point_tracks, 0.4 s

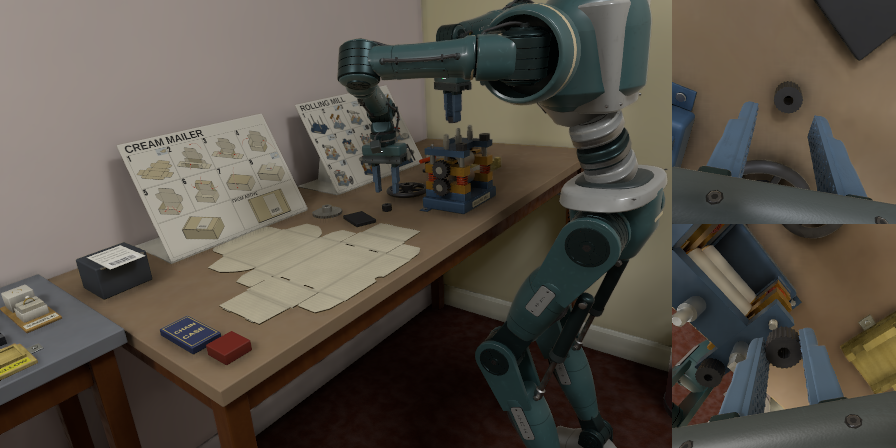R 323 -296 1448, 11 93 35, -37 -29 88, 25. L 138 -97 1421, 11 94 33, -85 -9 52, 41. Base. Camera 471, -10 -93 -34
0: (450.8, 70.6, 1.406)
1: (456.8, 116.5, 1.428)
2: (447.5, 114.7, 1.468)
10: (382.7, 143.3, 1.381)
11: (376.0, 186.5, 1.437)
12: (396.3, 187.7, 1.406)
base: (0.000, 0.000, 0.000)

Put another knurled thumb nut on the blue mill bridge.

0: (453.7, 83.9, 1.408)
1: (457.2, 128.9, 1.441)
2: (452.9, 127.9, 1.459)
10: (382.6, 143.3, 1.381)
11: (376.0, 186.5, 1.437)
12: (396.3, 187.7, 1.406)
